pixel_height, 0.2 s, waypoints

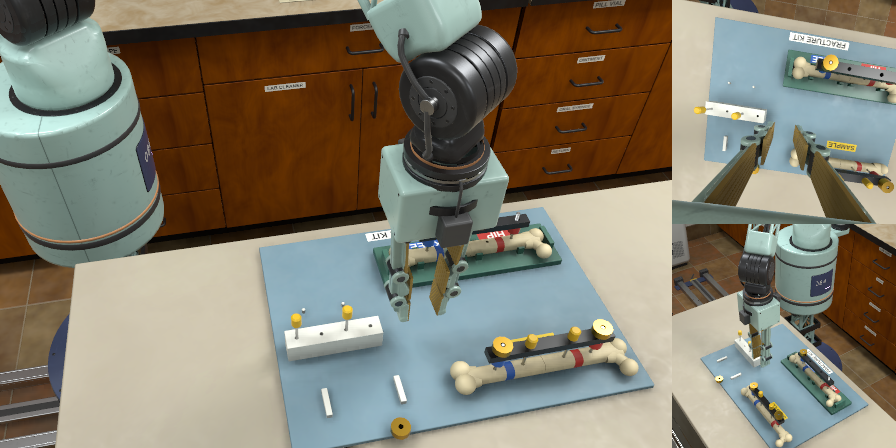R 118 671 527, 0 100 2, 98 0 22, 39. Base. Camera 775, 1 71 70, 100 -1 0

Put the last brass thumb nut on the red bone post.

R414334091498480500500 B500500500
